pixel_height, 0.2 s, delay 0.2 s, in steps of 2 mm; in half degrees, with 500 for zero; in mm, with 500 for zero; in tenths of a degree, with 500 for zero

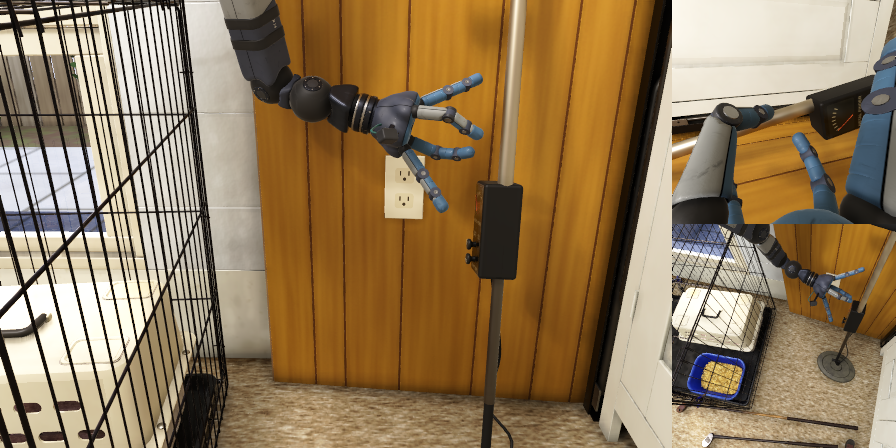R 198 209 845, 95 24 -21, -1 68 73, 37, tips 0 -27 147, 115 0 129, 0 26 146, -115 0 129. Base. Camera 791, -1 37 93, 100 2 0

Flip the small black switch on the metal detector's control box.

R466169269500500500501t500499500i501500500m500500500r500500500 B500500500
